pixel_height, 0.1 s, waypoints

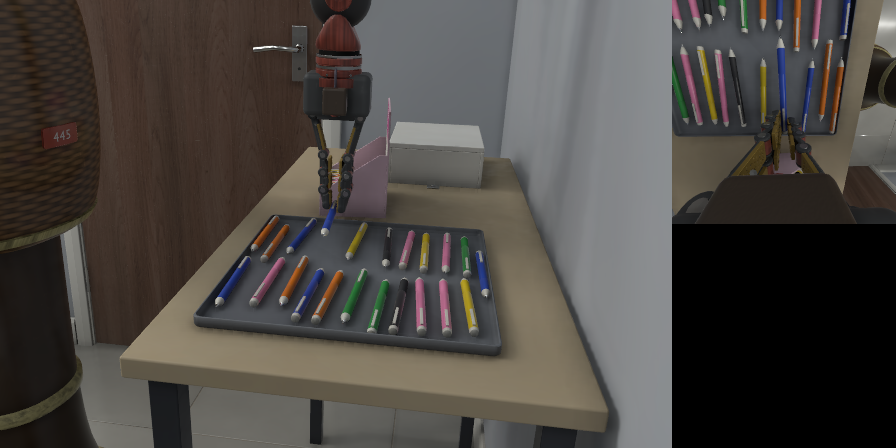R 5 282 905, -1 100 0, -99 -1 12, 9. Base. Camera 347, 1 34 94, 100 -2 0

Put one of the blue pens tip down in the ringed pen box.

R335184079499499499491 B500500500
